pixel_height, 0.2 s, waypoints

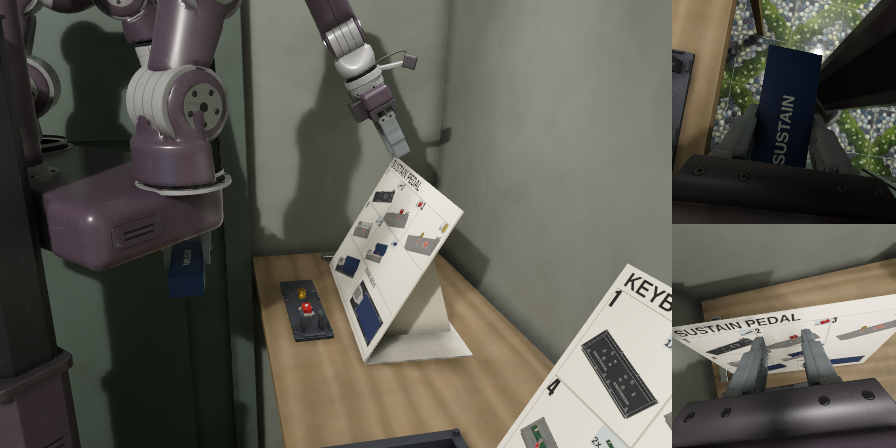R 116 196 1034, 47 88 8, 18 -1 -98, 40. L -266 389 930, 11 87 -47, -98 1 -21, 57. Base. Camera 522, 0 32 95, 100 -1 0

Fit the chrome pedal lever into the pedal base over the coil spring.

R381160285 L186259133500500500490 B500500500
